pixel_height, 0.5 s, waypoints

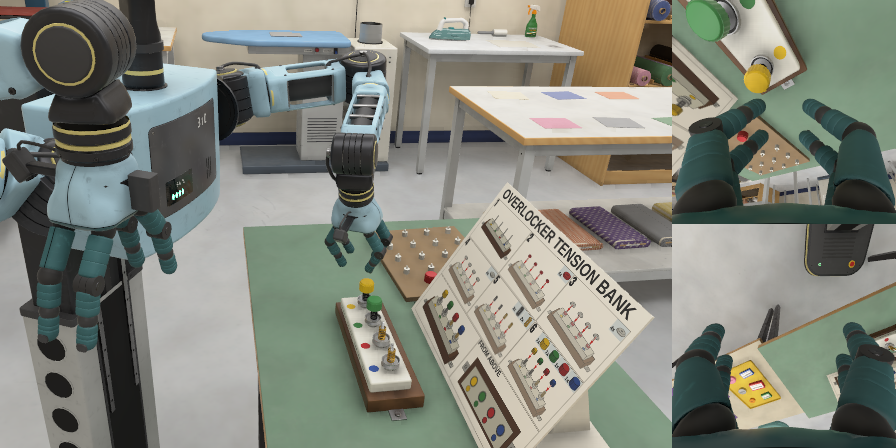R -191 312 482, 0 100 0, 28 0 96, 112, tips 19 -66 131, 19 66 131, -19 66 131, -19 -66 131. L 68 536 974, 10 97 23, -93 1 37, 35, tips 19 25 131, 19 -26 131, -19 -25 131, -19 24 131. Base. Camera 660, 2 44 90, 100 -5 0

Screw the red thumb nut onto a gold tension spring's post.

R113290348500500500500 L352245102501354501499t500500500i500500500m500500500r500500500 B500500500
